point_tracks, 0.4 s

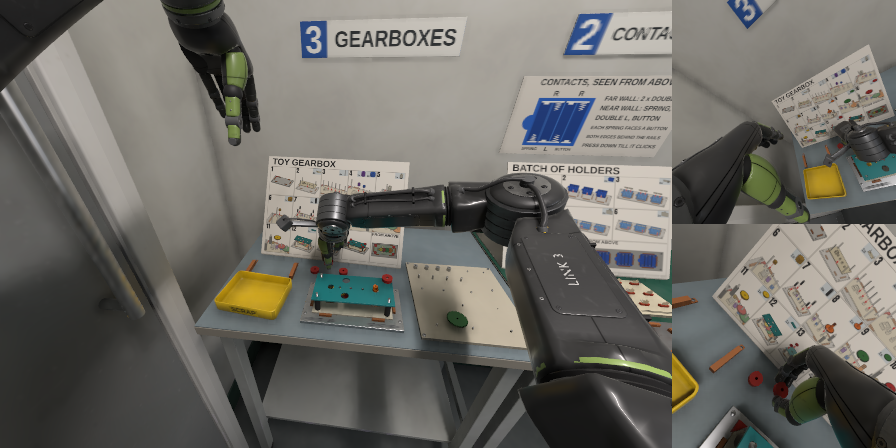R -21 99 652, 2 87 49, -7 -49 87, 17, tips 15 31 124, 24 62 125, 6 64 125, -10 43 56, -22 42 51. L -138 -143 367, 0 87 49, 10 49 -87, 96, tips 15 12 123, 21 -106 124, 4 -106 125, -13 -107 122, -28 -104 102. Base. Camera 445, 0 -87 -50
0: (325.4, 220.9, 0.593)
1: (327.4, 264.2, 0.636)
2: (326.9, 255.8, 0.668)
3: (0.015, 0.031, 0.124)
4: (0.024, 0.062, 0.125)
5: (0.006, 0.064, 0.125)
6: (-0.010, 0.043, 0.056)
7: (-0.022, 0.042, 0.051)
10: (226.3, 28.4, 0.308)
11: (233.4, 135.3, 0.316)
12: (251.4, 123.6, 0.417)
13: (0.015, 0.012, 0.123)
14: (0.021, -0.106, 0.124)
15: (0.004, -0.106, 0.125)
16: (-0.013, -0.107, 0.122)
17: (-0.028, -0.104, 0.102)
base: (0.000, 0.000, 0.000)

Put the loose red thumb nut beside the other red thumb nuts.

0: (325.9, 230.5, 0.606)
1: (327.5, 270.6, 0.655)
2: (327.4, 265.4, 0.674)
3: (0.017, 0.042, 0.121)
4: (0.023, 0.057, 0.123)
5: (0.005, 0.058, 0.123)
7: (-0.021, 0.041, 0.052)
10: (227.0, 28.4, 0.308)
11: (234.2, 135.3, 0.316)
12: (252.1, 123.6, 0.417)
base: (0.000, 0.000, 0.001)
